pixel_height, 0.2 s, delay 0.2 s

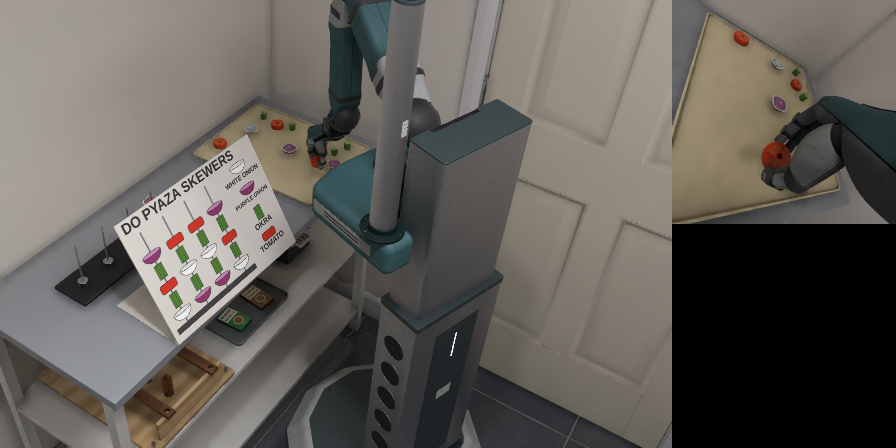R 11 1274 1708, 0 100 0, -40 0 91, 33, tips 15 22 124, 21 69 126, 4 69 125. Base. Camera 1345, 3 66 75, 100 -5 0

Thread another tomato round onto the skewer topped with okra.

R291135136500485500485t501510498i500493498m500497499 B500500500
